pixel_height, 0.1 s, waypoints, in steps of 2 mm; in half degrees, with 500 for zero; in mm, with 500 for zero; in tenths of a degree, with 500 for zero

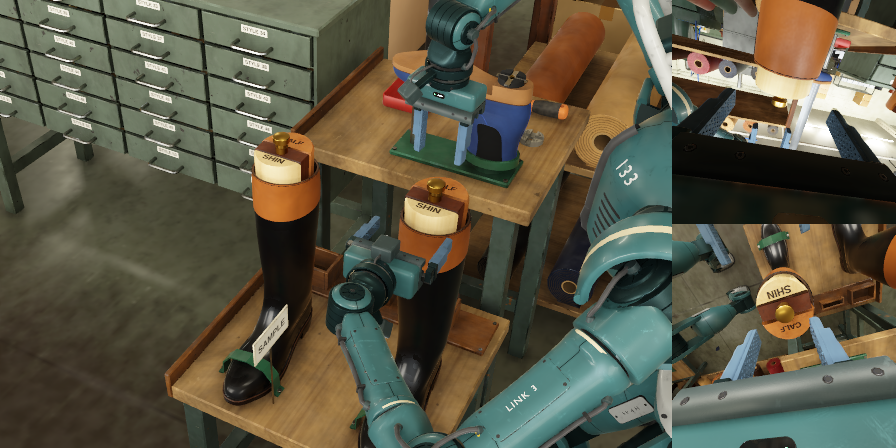R 166 751 1138, -1 100 0, -84 -1 54, 60. L 119 853 1048, 46 9 88, -89 1 46, 110. Base. Camera 1801, 0 62 78, 100 -1 0

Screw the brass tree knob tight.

done
